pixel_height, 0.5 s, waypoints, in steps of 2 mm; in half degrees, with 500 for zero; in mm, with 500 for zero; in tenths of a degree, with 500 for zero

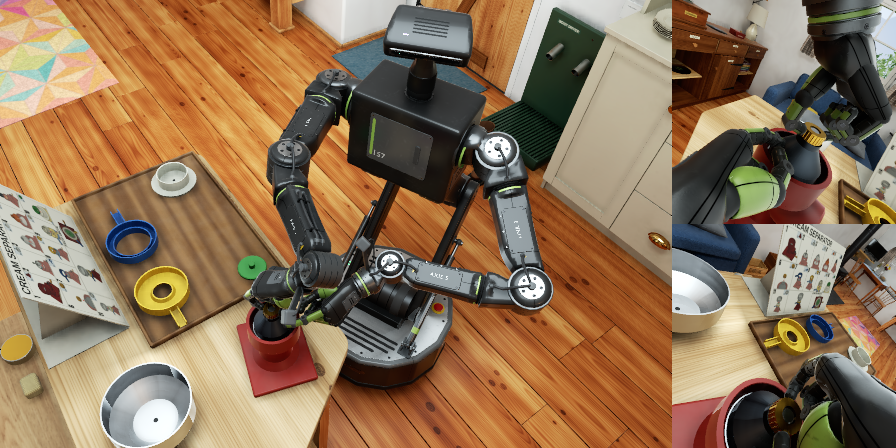R -102 1024 622, -1 100 0, -92 -1 38, 19, tips 13 23 107, 18 68 108, 7 45 62, -10 42 56, -22 42 51. L -47 1062 666, -89 41 19, 23 4 97, 0, tips 32 -78 95, 29 -111 121, 6 -40 64, -10 -37 59, -22 -38 54. Base. Camera 1965, 3 76 65, 100 -3 0

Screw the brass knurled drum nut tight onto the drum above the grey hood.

R270311469501464499508t502495500i498507499m500499509r500499506l500498505 L295302445504506497500t501500500i494524506m500500500r500500500l500501500 B500500500
